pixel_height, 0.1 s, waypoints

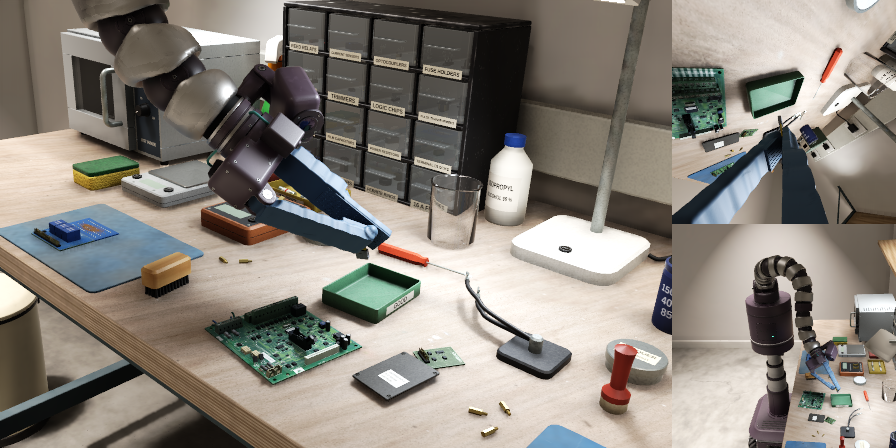R 56 303 725, 80 60 -5, 33 -36 87, 0. Camera 394, 2 37 93, 100 -5 0

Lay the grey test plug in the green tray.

R378240083505492498499
